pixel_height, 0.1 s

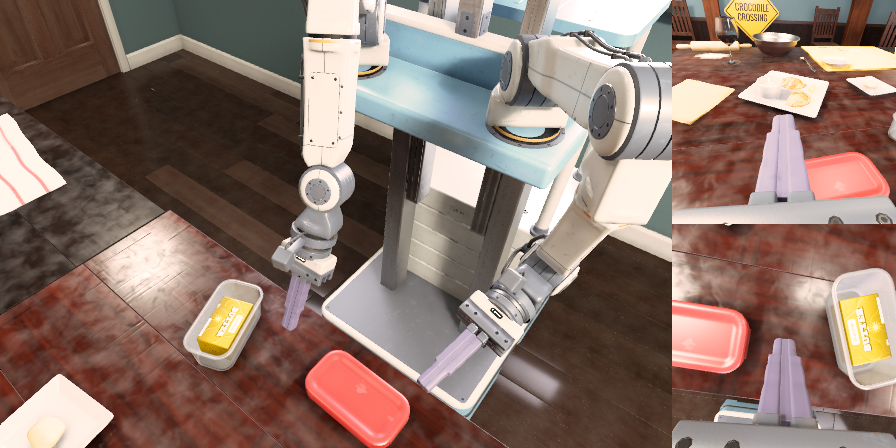R -80 663 469, -26 92 -30, -81 -4 58, 0. L 117 598 327, -76 24 -60, -64 -14 76, 0. Camera 766, -1 69 72, 100 1 0

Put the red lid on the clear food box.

R304330091496507502500 L421403100506486483500
